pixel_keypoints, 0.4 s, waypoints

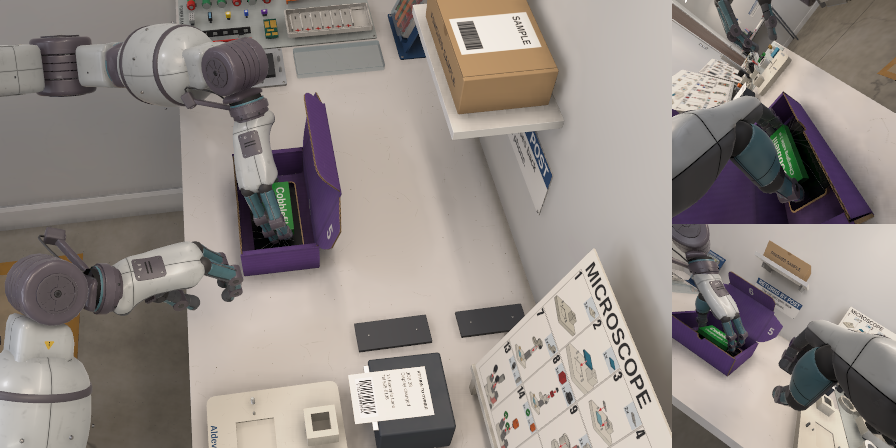R -190 101 1149, 32 41 85, 89 -45 -12, 34, tips 21 31 153, 30 85 154, 6 85 154. L -109 -35 1373, 27 56 78, -12 -78 61, 106, tips 22 3 153, 29 -123 154, 6 -123 154. Base. Camera 1132, 0 -59 -81

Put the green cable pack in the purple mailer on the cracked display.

R329556500354614500388588500t500500500i500500500m500500500 L413406500435430499440509501t501500500i500501500m500502500 B499500500
